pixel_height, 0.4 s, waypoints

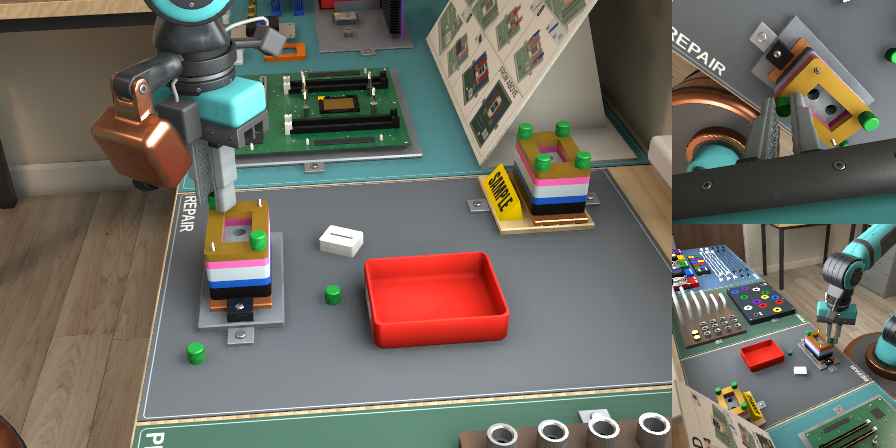R -131 424 710, 0 100 0, 85 0 -52, 13. Camera 506, -2 55 84, 100 3 0

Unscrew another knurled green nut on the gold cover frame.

R214193082500382500487
